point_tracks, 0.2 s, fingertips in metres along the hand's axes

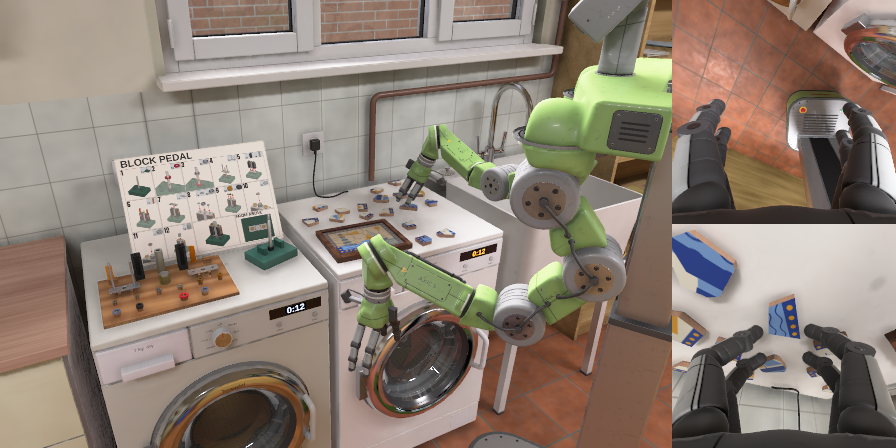R 249 -93 1839, -34 76 55, -44 39 -81, 45, tips 18 -31 147, 18 31 147, -18 30 147, -18 -30 146. L 92 296 1213, 1 90 43, 55 -36 75, 126, tips 18 74 147, 18 -74 147, -18 -74 147, -18 74 147. Base. Camera 1603, -1 -90 -43
0: (419.9, 169.1, 1.773)
1: (408.3, 193.6, 1.866)
2: (402.3, 200.1, 1.813)
3 thumb: (0.018, -0.031, 0.147)
4 index: (0.018, 0.031, 0.147)
5 middle: (-0.018, 0.030, 0.147)
6 ring: (-0.018, -0.030, 0.146)
10: (375.7, 306.7, 1.162)
11: (389.3, 333.0, 1.268)
12: (358.3, 367.3, 1.159)
13 thumb: (0.018, 0.074, 0.147)
14 index: (0.018, -0.074, 0.147)
15 middle: (-0.018, -0.074, 0.147)
16 ring: (-0.018, 0.074, 0.147)
base: (0.000, 0.000, 0.000)

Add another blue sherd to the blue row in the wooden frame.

0: (419.7, 172.7, 1.778)
1: (407.9, 197.1, 1.870)
2: (402.2, 203.3, 1.820)
3 thumb: (0.018, -0.028, 0.147)
4 index: (0.018, 0.028, 0.147)
5 middle: (-0.018, 0.027, 0.147)
6 ring: (-0.018, -0.028, 0.146)
